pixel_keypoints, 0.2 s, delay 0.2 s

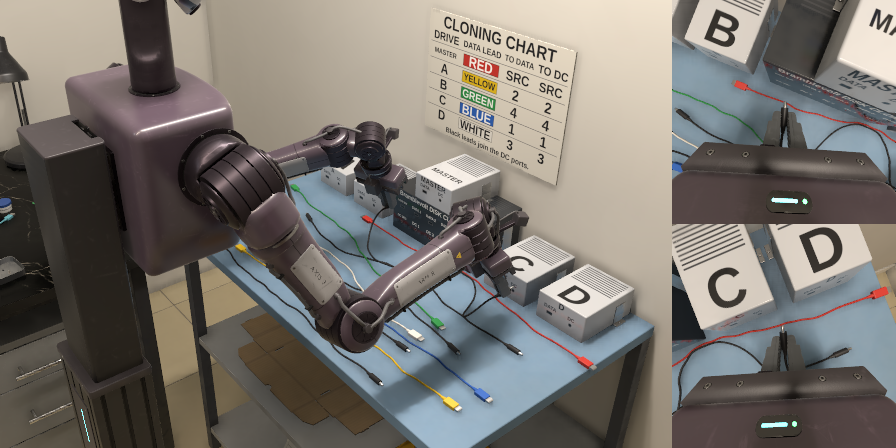R 340 132 1559, 41 70 59, 34 48 -81, 9. L 124 -52 1783, 25 60 76, 81 30 -50, 9. Base. Camera 995, -1 -86 -52

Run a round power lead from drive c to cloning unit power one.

R649544520658593523665600529 L550439513568493508561488507 B500500500
